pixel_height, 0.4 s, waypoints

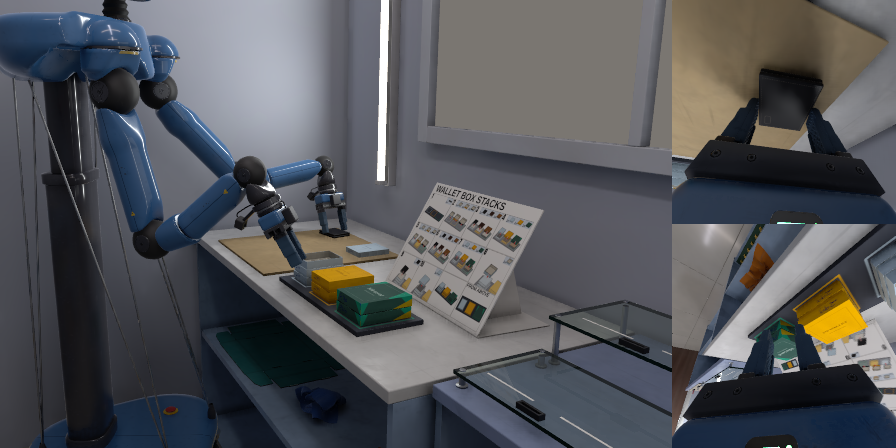R -87 384 1395, 48 88 -8, 17 0 99, 32. L -1 482 2144, 18 95 -25, 82 0 57, 68. Base. Camera 513, 0 21 98, 100 -1 0

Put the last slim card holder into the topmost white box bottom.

R296257128 L334221055500500500492 B500500500
